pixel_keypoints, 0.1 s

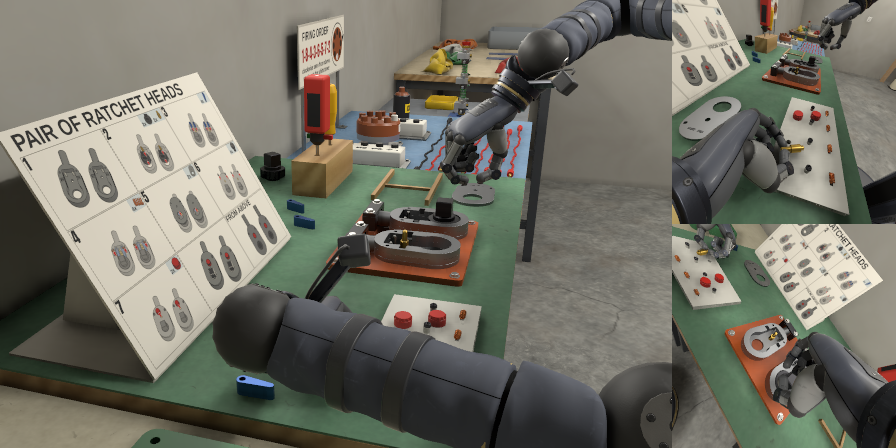R 209 -58 1019, 0 93 37, -98 7 -20, 4, tips 17 33 106, 18 61 108, 7 43 74, -10 40 66, -21 39 59. L 49 150 728, 68 58 45, 26 38 -89, 0, tips 17 -36 106, 19 -54 107, 7 -44 65, -10 -41 58, -21 -40 53. Base. Camera 422, 0 -93 -37

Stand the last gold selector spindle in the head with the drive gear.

R640327500t500500500i500500500m500500500r500500500l500500500 L468606496t500498499i500503498m500500500r500500500l500500500
